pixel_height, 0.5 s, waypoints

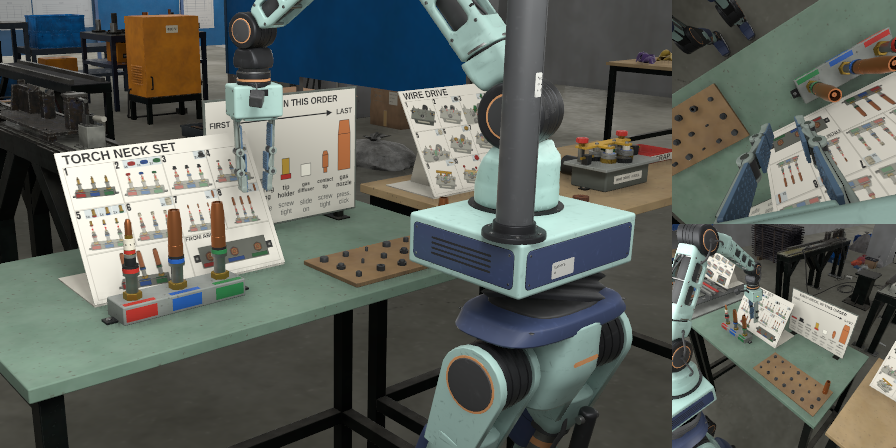R -155 372 1606, -1 100 0, -91 -1 -41, 36. Base. Camera 586, 0 28 96, 100 0 0

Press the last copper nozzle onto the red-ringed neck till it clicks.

R328177190500500499500 B500500500
